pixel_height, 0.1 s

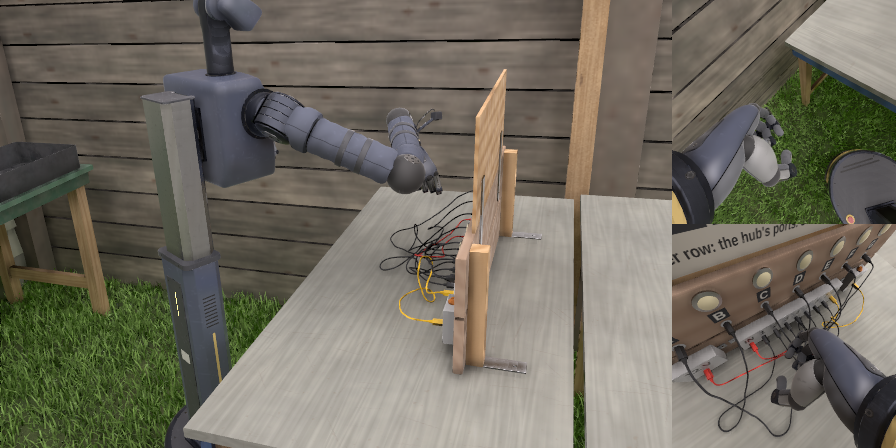R 255 616 1731, 30 88 38, 25 32 -91, 18, tips 16 24 106, 17 70 107, 7 44 74, -10 40 66, -21 39 59. L -280 638 2153, 2 91 -42, -66 -31 -69, 14, tips 17 -27 106, 17 -67 107, 7 -43 74, -10 -40 66, -21 -39 60. Base. Camera 828, -2 38 92, 100 5 0

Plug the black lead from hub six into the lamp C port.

R433187212499498500499t500500500i500500500m500500500r500500500l500500500 L265161191500500500501t500500500i500500500m500500500r500500500l501500499 B500500500
